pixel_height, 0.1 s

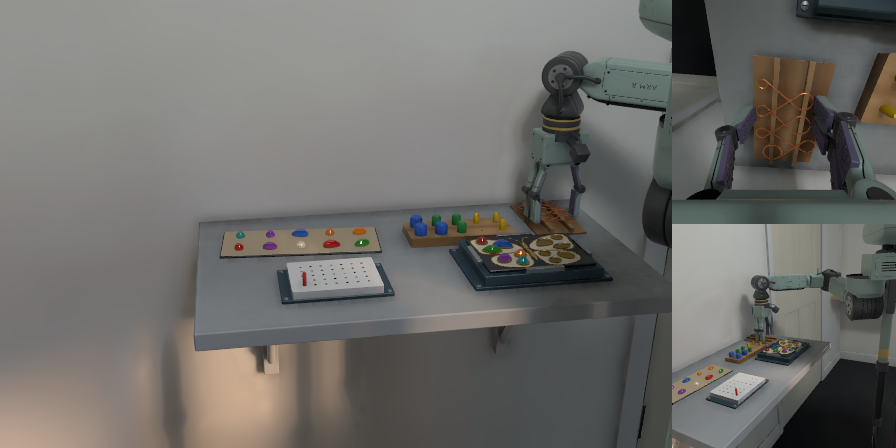R 388 511 1330, 1 100 0, -98 1 -21, 68. Camera 537, 0 37 93, 100 1 0

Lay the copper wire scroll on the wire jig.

R553206031500500500496
